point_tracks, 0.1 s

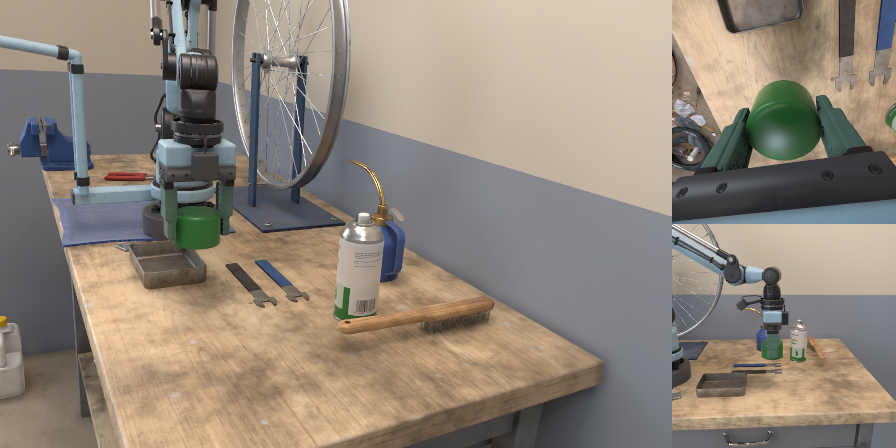R -198 5 829, -8 95 30, 87 -8 48, 65. Camera 391, 7 -95 -30
0: (196.6, 142.7, 0.793)
1: (165.7, 228.8, 0.808)
2: (225.0, 223.9, 0.849)

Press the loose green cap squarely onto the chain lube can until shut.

0: (227.2, 120.6, 0.785)
1: (199.2, 207.8, 0.803)
2: (251.1, 204.1, 0.839)
